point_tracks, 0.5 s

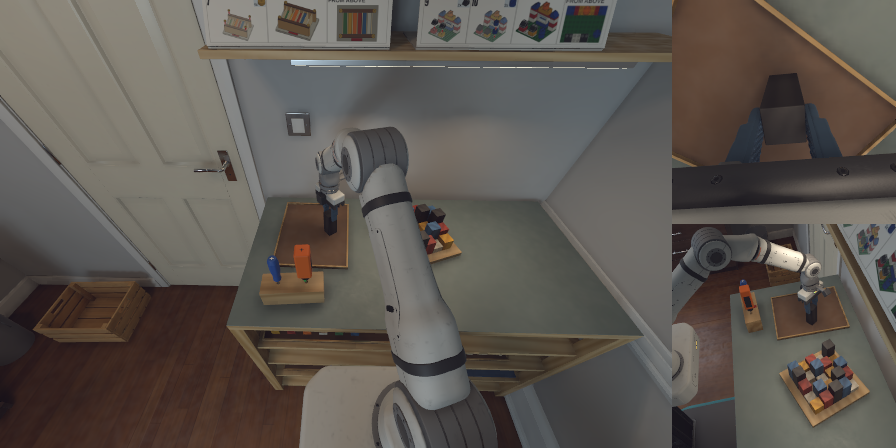R -21 -36 942, 0 69 72, 59 58 -56, 36. Base. Camera 755, 0 -69 -72
0: (328.5, 187.7, 0.855)
1: (324.9, 209.2, 0.958)
2: (333.8, 217.7, 0.926)
base: (0.000, 0.000, 0.000)

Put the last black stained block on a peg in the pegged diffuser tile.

0: (336.3, 171.1, 0.800)
1: (332.3, 196.4, 0.900)
2: (340.5, 203.8, 0.873)
